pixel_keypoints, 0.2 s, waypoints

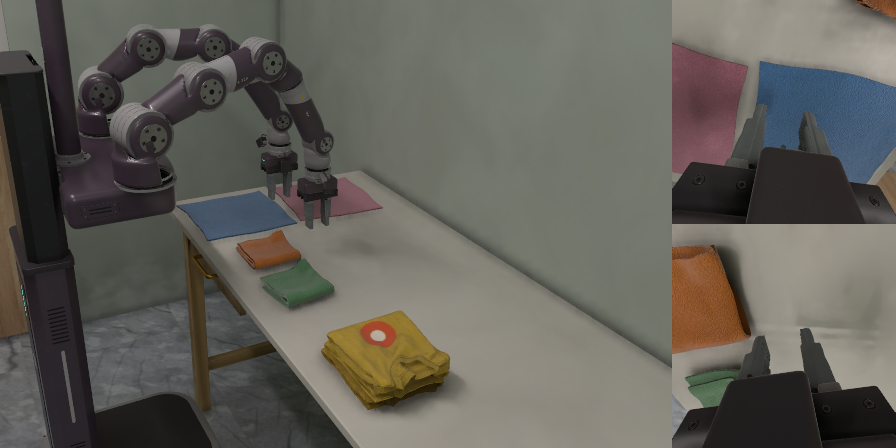R -50 -6 1855, -2 90 43, 87 -19 45, 36. L -164 -89 2032, -4 91 42, -87 18 -46, 38. Base. Camera 1648, 3 -91 -42

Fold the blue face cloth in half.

R481432500471498500490492500 L443394500434455500452450500 B500559502
